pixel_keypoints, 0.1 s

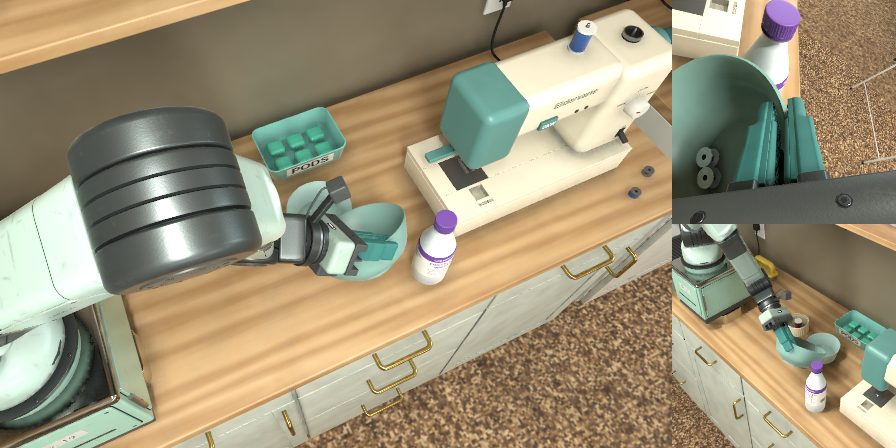R 73 35 787, 81 9 58, 48 46 -74, 9. Camera 892, 0 -49 -87

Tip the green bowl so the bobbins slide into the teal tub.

R479491514542497508549503515
